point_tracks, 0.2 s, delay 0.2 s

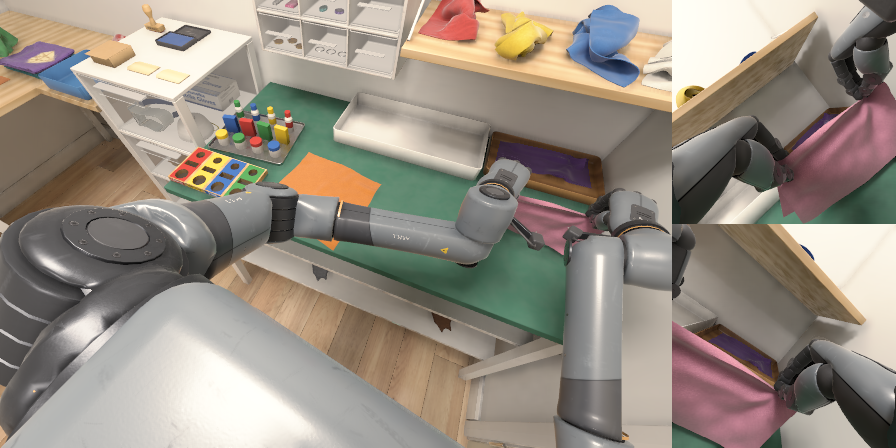R 528 -13 587, 26 17 95, 49 -87 2, 0, tips 16 50 120, 24 54 124, 6 56 125, -13 49 121. L 361 -69 623, 30 16 94, -52 85 3, 0, tips 15 -40 124, 24 -51 125, 6 -51 125, -13 -47 121. Base. Camera 611, 0 -56 -83
0: (636.7, 202.8, 0.472)
1: (591.0, 220.7, 0.586)
2: (595.6, 212.2, 0.587)
3: (0.016, 0.050, 0.120)
4: (0.024, 0.054, 0.124)
5: (0.006, 0.056, 0.125)
6: (-0.013, 0.049, 0.121)
10: (517.5, 173.7, 0.510)
11: (498.7, 195.2, 0.624)
12: (503.7, 187.3, 0.623)
13: (0.015, -0.040, 0.124)
14: (0.024, -0.051, 0.125)
15: (0.006, -0.051, 0.125)
16: (-0.013, -0.047, 0.121)
base: (0.000, 0.000, 0.000)

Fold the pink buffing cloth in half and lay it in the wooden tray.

0: (640.1, 200.8, 0.456)
1: (594.8, 215.4, 0.570)
2: (600.1, 206.5, 0.569)
3: (0.022, 0.073, 0.106)
4: (0.022, 0.035, 0.115)
5: (0.006, 0.044, 0.119)
10: (516.1, 169.0, 0.495)
11: (498.7, 190.3, 0.608)
12: (504.0, 182.2, 0.607)
13: (0.022, -0.078, 0.103)
14: (0.022, -0.027, 0.113)
15: (0.006, -0.040, 0.118)
base: (0.000, 0.000, 0.001)
